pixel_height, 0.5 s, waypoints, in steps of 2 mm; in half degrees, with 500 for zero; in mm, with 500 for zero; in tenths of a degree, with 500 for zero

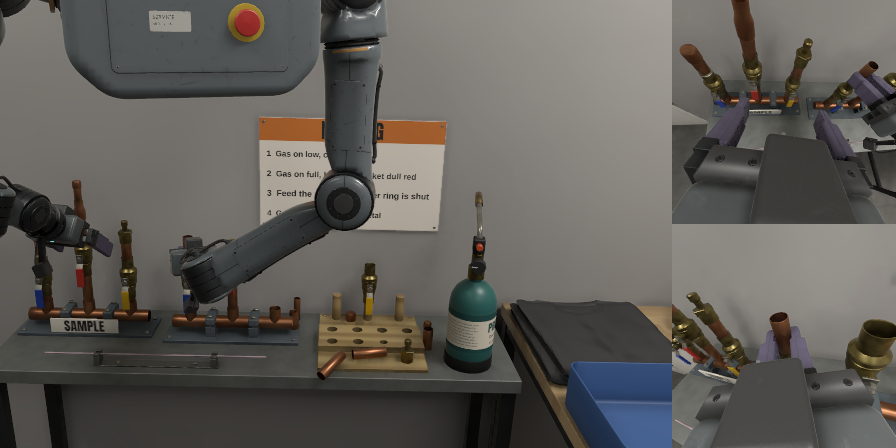R -309 513 1312, -34 19 92, 94 1 34, 21. L -496 466 1212, 14 62 77, 98 0 -18, 94. Base. Camera 1472, 1 32 95, 100 -3 0

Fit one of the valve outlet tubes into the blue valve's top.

R189256475498500499479 L082245503 B500500500
